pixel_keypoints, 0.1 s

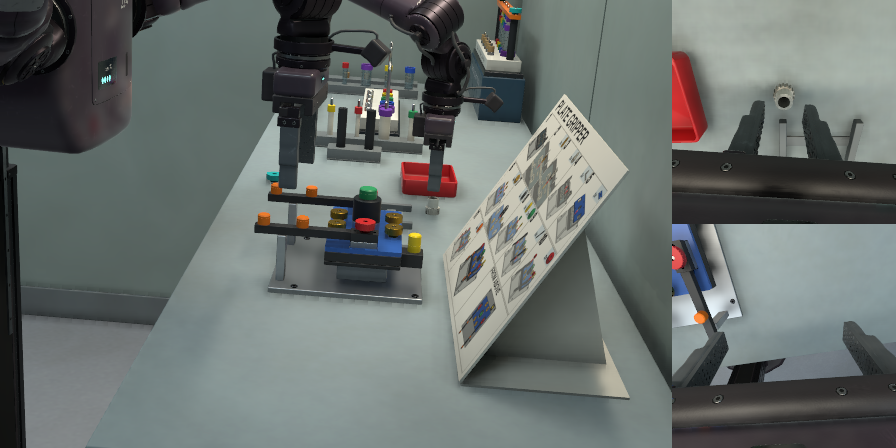R -46 -71 1211, -6 95 31, -15 30 -94, 110. L 170 -74 1734, -6 95 31, -14 30 -94, 36. Base. Camera 525, 6 -95 -32

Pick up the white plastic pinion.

R466263500470392500451432500 L602344503 B500500500
